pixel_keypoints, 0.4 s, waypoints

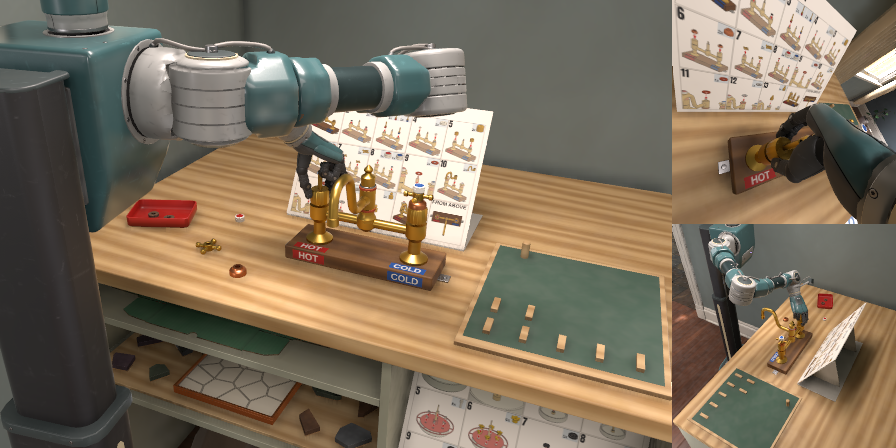R -33 -68 1282, -3 89 45, 88 -19 43, 29, tips 14 24 124, 24 66 125, 8 69 125, -10 43 56, -22 42 51. Base. Camera 1512, 2 -89 -45

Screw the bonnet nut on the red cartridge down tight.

R484362501475450503489445498t511535487i497483494m497484494r500499500l501499501
